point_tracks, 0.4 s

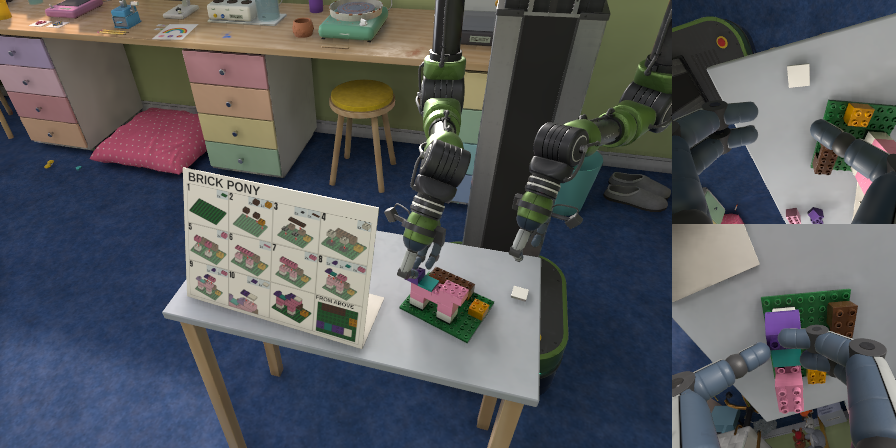R 169 97 1030, 5 76 65, 60 -54 59, 15, tips 0 -20 130, 12 4 131, -12 20 131. L 392 58 1054, 5 76 65, -61 54 -58, 43, tips 0 31 130, 12 -29 131, -12 -29 131. Base. Camera 848, -5 -76 -65
0: (421.2, 226.0, 0.953)
1: (413.4, 275.8, 1.020)
2: (422.1, 265.5, 1.041)
3: (0.000, -0.020, 0.130)
4: (0.012, 0.004, 0.131)
5: (-0.012, 0.020, 0.131)
10: (534.6, 205.9, 0.976)
11: (516.9, 259.6, 1.036)
12: (528.6, 242.3, 1.072)
13: (0.000, 0.031, 0.130)
14: (0.012, -0.029, 0.131)
15: (-0.012, -0.029, 0.131)
base: (0.000, 0.000, 0.000)

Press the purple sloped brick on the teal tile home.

0: (421.0, 230.5, 0.962)
1: (414.0, 278.5, 1.031)
2: (421.1, 270.2, 1.048)
3: (0.000, -0.018, 0.129)
5: (-0.012, 0.013, 0.131)
10: (534.6, 205.9, 0.976)
11: (516.9, 259.7, 1.036)
12: (528.7, 242.3, 1.073)
15: (-0.012, -0.030, 0.131)
